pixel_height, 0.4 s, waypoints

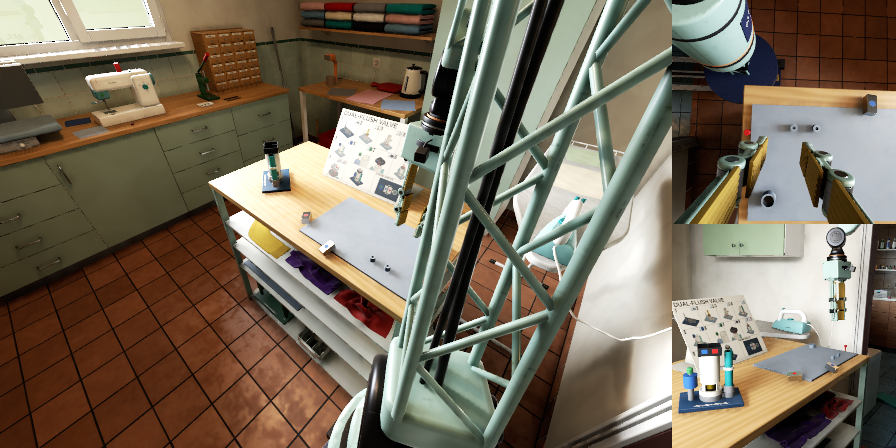R 195 449 552, -11 99 -6, -66 -3 75, 48. Camera 642, 0 64 77, 100 0 0

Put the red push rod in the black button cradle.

R429258115500488496500
